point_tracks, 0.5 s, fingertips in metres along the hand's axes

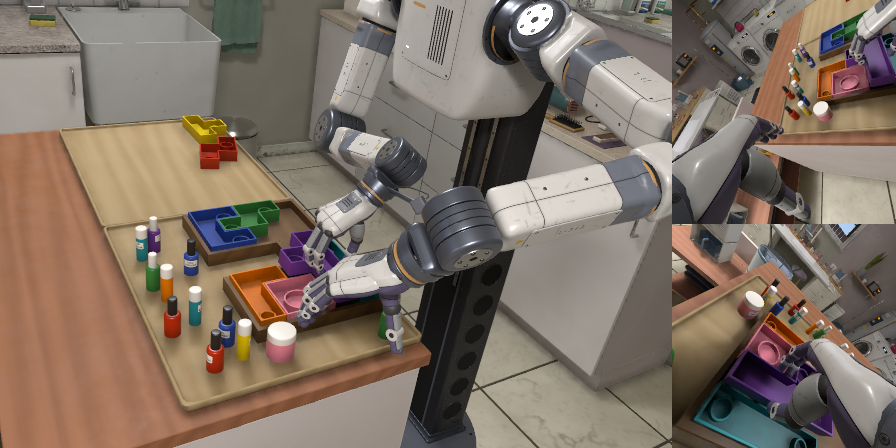R -8 71 1168, -21 84 51, -86 9 -51, 41, tips 15 18 124, 24 74 125, 7 74 125, -10 43 56, -22 42 51. L 25 133 820, -12 86 49, 88 32 -35, 96, tips 15 12 123, 21 -106 124, 4 -106 125, -13 -107 122, -28 -104 102. Base. Camera 715, 12 -86 -49
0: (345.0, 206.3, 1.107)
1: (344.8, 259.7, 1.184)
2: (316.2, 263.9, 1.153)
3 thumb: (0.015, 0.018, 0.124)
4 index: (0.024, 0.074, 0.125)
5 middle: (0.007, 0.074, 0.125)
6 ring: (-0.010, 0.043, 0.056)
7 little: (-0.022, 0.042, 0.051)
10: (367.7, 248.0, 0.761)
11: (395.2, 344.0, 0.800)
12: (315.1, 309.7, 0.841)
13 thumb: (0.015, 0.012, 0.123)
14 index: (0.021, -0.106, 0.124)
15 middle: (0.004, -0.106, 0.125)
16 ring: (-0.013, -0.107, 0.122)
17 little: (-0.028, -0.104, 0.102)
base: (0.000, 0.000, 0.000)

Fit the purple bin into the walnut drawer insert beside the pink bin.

0: (345.1, 212.5, 1.111)
1: (341.6, 265.9, 1.183)
2: (319.8, 269.1, 1.160)
3 thumb: (0.017, 0.047, 0.116)
4 index: (0.023, 0.059, 0.122)
5 middle: (0.006, 0.058, 0.120)
6 ring: (-0.011, 0.042, 0.057)
7 little: (-0.021, 0.041, 0.052)
10: (368.0, 248.1, 0.761)
11: (395.5, 344.0, 0.800)
12: (315.4, 309.7, 0.841)
